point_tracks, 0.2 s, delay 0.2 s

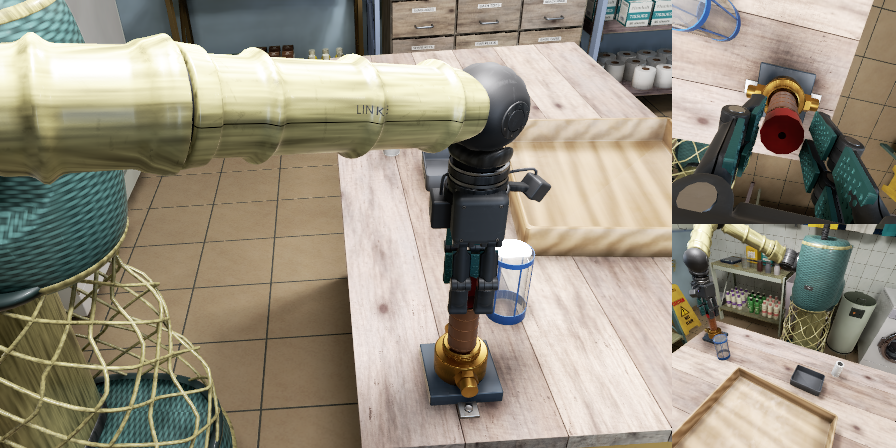R 159 74 740, 5 82 57, -4 57 -82, 45. Camera 1511, -5 -82 -57
0: (474.6, 200.0, 0.672)
1: (463.2, 267.1, 0.767)
2: (470.4, 302.1, 0.713)

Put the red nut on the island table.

0: (474.1, 200.2, 0.674)
1: (460.4, 266.1, 0.770)
2: (473.1, 303.0, 0.713)
